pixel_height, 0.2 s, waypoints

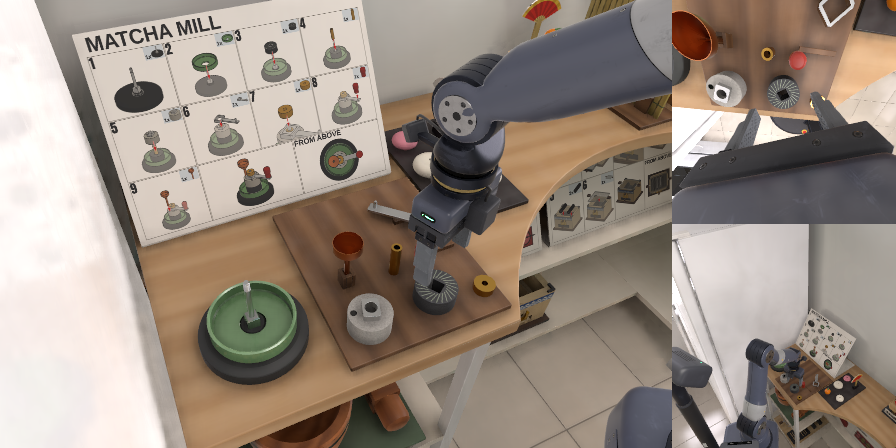R 141 502 445, 0 100 0, 67 0 74, 75. Camera 596, 1 71 70, 100 -1 0

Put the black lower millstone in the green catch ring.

R441262081
